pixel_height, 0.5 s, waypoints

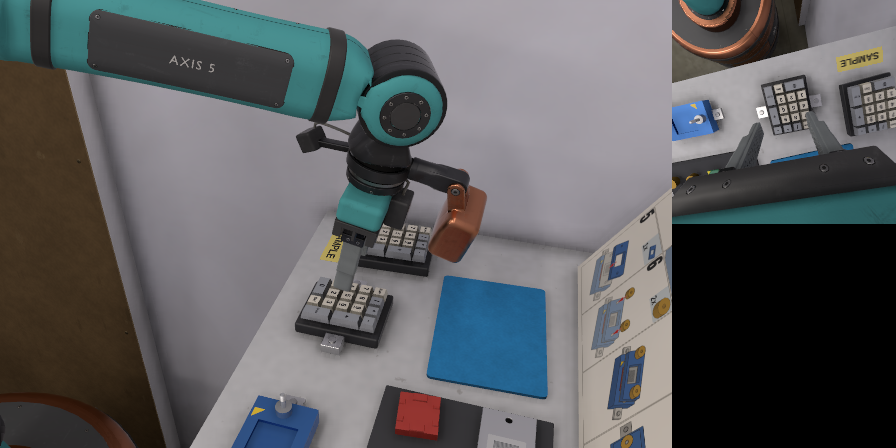R 13 464 594, -20 98 6, 29 0 96, 60. Camera 566, -1 57 82, 100 1 0

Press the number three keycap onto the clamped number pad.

R392241138500500500499
